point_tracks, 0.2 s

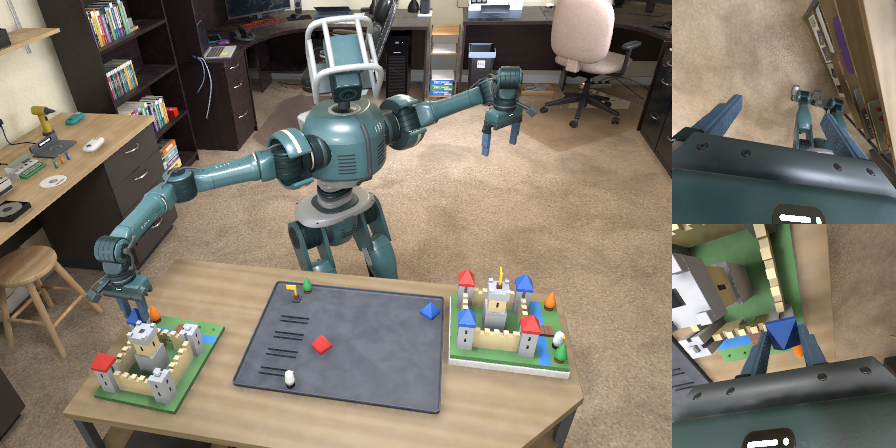R -512 232 1277, 5 83 56, -97 -10 23, 39. L 496 -237 1510, 6 82 57, -83 35 -42, 110. Base. Camera 1006, -5 -82 -57
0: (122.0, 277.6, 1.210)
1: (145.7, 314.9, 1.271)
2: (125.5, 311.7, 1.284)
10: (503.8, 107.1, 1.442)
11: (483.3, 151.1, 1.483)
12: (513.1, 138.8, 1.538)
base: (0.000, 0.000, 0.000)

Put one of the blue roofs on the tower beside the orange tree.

0: (121.1, 275.4, 1.206)
1: (143.0, 312.6, 1.268)
2: (126.6, 310.0, 1.279)
10: (503.8, 107.1, 1.442)
11: (483.3, 151.0, 1.483)
12: (513.1, 138.7, 1.538)
